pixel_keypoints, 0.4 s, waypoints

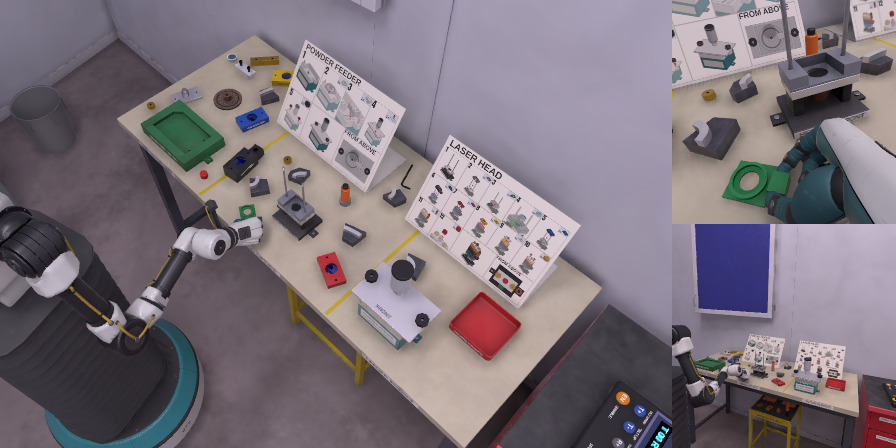R -262 -10 1791, -13 -17 98, 98 -16 11, 8, tips 16 30 124, 16 64 125, 7 44 67, -10 40 59, -21 40 54. Base. Camera 1503, 0 -55 -84

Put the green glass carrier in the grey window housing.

R409491473409482475415480474t500506499i500495499m500501497r500502498l500501499 B500500500
